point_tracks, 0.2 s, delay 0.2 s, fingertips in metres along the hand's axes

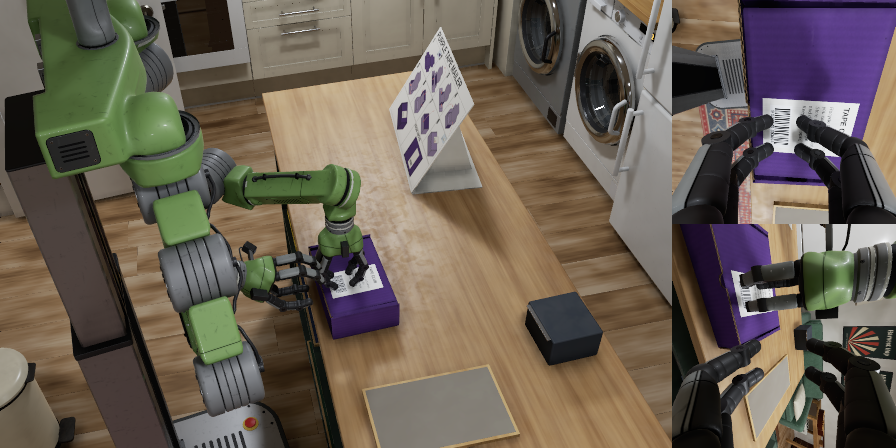R -51 122 1492, 89 14 43, 40 -70 -59, 50, tips 18 -33 147, 18 33 147, -18 33 147, -18 -33 147. L 12 117 1618, 3 76 65, 97 -18 16, 25, tips 18 21 147, 18 -20 147, -18 -20 147, -18 20 147. Base. Camera 2112, -5 -75 -66
0: (254.3, 276.9, 1.440)
1: (303.5, 294.4, 1.512)
2: (316.4, 272.0, 1.471)
3 thumb: (0.018, -0.033, 0.147)
4 index: (0.018, 0.033, 0.147)
5 middle: (-0.018, 0.033, 0.147)
6 ring: (-0.018, -0.033, 0.147)
10: (339.0, 235.4, 1.541)
11: (350.3, 274.3, 1.622)
12: (330.6, 278.1, 1.615)
13 thumb: (0.018, 0.021, 0.147)
14 index: (0.018, -0.020, 0.147)
15 middle: (-0.018, -0.020, 0.147)
16 ring: (-0.018, 0.020, 0.147)
base: (0.000, 0.000, 0.000)

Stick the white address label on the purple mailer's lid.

0: (254.0, 276.8, 1.440)
1: (303.2, 294.3, 1.513)
2: (316.1, 271.8, 1.471)
3 thumb: (0.018, -0.032, 0.147)
10: (337.9, 235.4, 1.557)
11: (348.8, 274.0, 1.639)
12: (329.7, 277.7, 1.632)
13 thumb: (0.018, 0.020, 0.147)
15 middle: (-0.018, -0.019, 0.147)
16 ring: (-0.018, 0.019, 0.147)
